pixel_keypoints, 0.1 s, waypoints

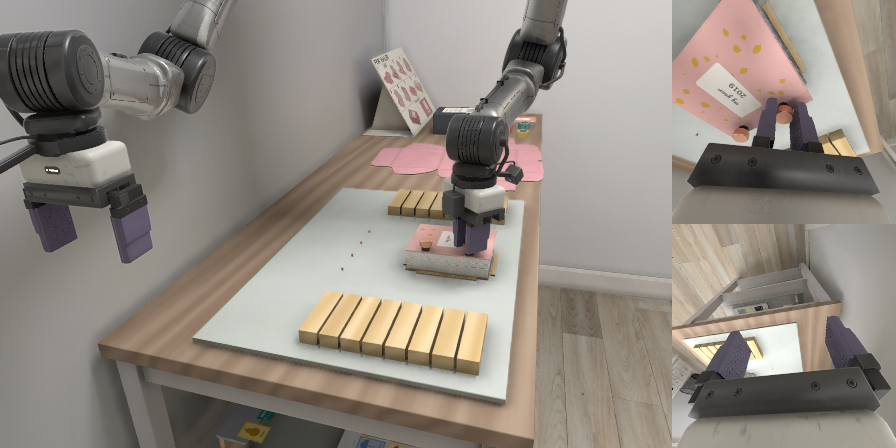R -256 17 544, 6 91 40, -94 -9 34, 94. L 223 29 851, 6 92 40, 40 34 -85, 20. Base. Camera 1224, -6 -91 -40

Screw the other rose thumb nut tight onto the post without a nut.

R231356499 L636424500635530509630523491 B501500500
